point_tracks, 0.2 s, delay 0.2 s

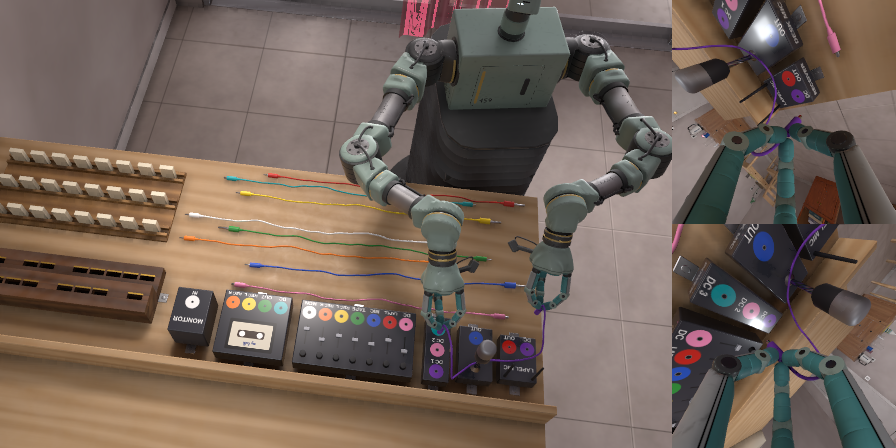R 233 220 1424, 5 94 34, 5 34 -94, 5, tips 0 -16 146, 8 2 144, -8 2 143. L 460 181 1454, -10 93 35, 8 -34 94, 5, tips 0 16 147, 7 -1 142, -8 -2 143. Base. Camera 1511, 1 -50 -87
0: (441.3, 273.4, 1.384)
1: (439.8, 320.6, 1.436)
2: (442.2, 326.1, 1.412)
3: (0.000, -0.016, 0.146)
4: (0.008, 0.002, 0.144)
5: (-0.008, 0.002, 0.143)
10: (552.0, 254.5, 1.412)
11: (539.1, 301.0, 1.465)
12: (541.4, 306.0, 1.442)
13: (0.000, 0.016, 0.147)
14: (0.007, -0.001, 0.142)
15: (-0.008, -0.002, 0.143)
base: (0.000, 0.000, 0.000)

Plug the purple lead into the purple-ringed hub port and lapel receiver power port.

0: (439.4, 309.2, 1.406)
1: (438.4, 355.0, 1.456)
2: (440.2, 359.8, 1.437)
3: (0.000, -0.015, 0.146)
4: (-0.002, 0.000, 0.138)
5: (0.001, 0.001, 0.139)
10: (545.5, 287.3, 1.434)
11: (533.4, 332.7, 1.484)
12: (535.1, 337.0, 1.466)
14: (-0.002, 0.000, 0.137)
15: (0.002, -0.001, 0.139)
